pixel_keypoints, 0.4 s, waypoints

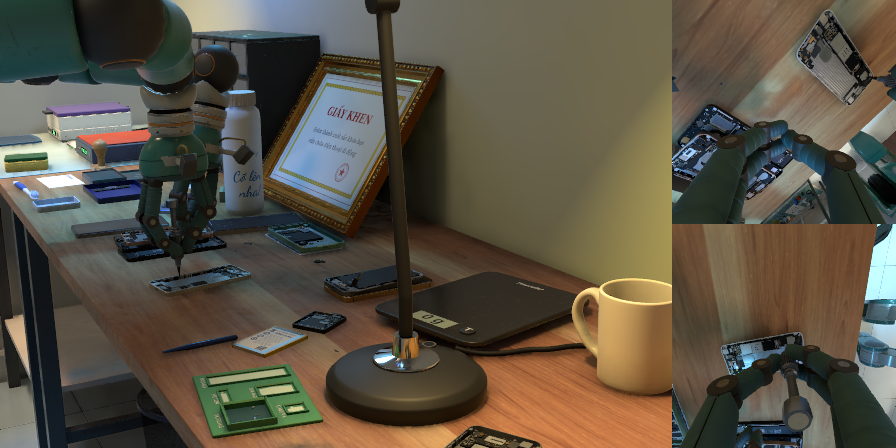R -209 25 1238, 3 97 24, -89 14 -44, 3, tips 0 -10 145, 12 9 146, -12 13 145. L -223 0 1384, -18 98 1, -34 -5 -94, 0, tips 0 6 145, 12 -4 146, -12 -3 146. Base. Camera 391, -2 -97 -25

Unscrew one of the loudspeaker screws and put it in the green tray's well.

R336394499348527492336525505t500521489i500491496m500477489 L365381500t500498499i500502499m500502500 B500500500
